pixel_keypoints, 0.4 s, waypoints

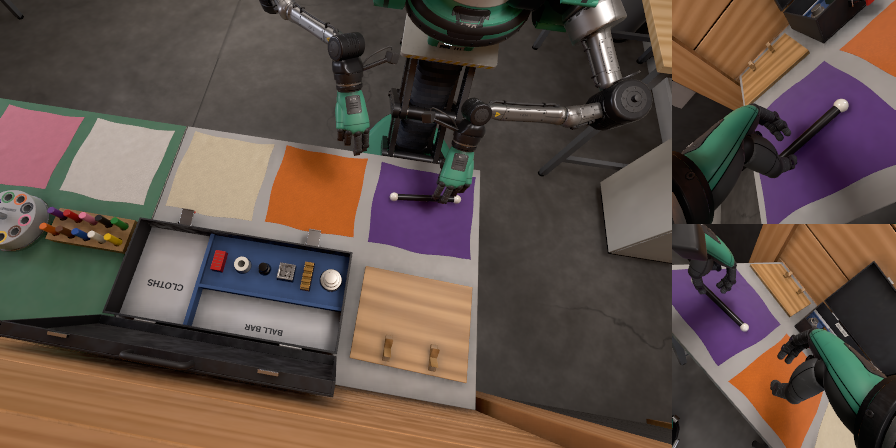R 53 -214 873, -1 36 93, 18 92 -35, 35, tips 15 21 124, 23 71 125, 6 72 125, -10 40 66, -21 39 59. L 280 -95 927, -2 36 93, 23 -91 36, 31, tips 15 -24 125, 24 -70 125, 6 -70 125, -10 -40 66, -21 -39 60. Base. Camera 1687, 1 -35 -94

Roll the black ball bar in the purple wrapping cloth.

R546350552539378546543407544t500499500i501502500m500502500l500500500 L630404505615426505610452503t500503500i500498500m500498500r500500500l500500500 B500500500
